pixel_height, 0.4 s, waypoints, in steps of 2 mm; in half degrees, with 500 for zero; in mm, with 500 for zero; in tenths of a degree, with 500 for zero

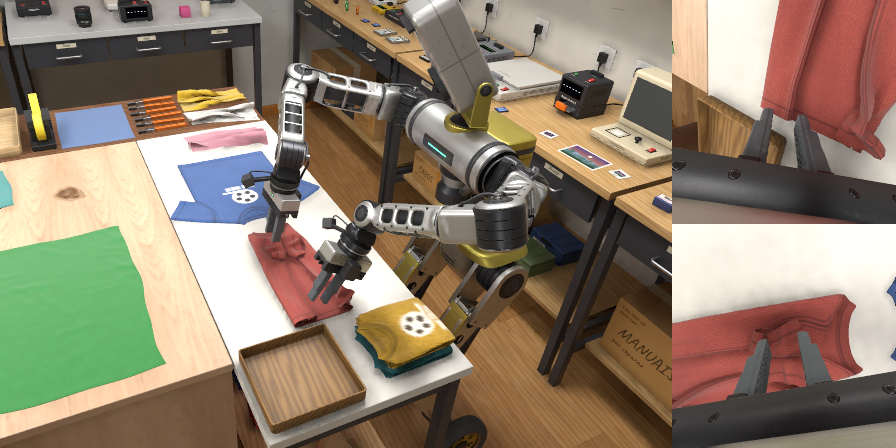R -107 840 1123, -19 98 -10, -44 1 90, 31. L 10 850 918, -48 85 -23, 76 53 37, 25. Base. Camera 1767, 3 58 81, 100 -5 0

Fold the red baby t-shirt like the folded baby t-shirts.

R286218477513500474500 L330279472521500459503 B500500500
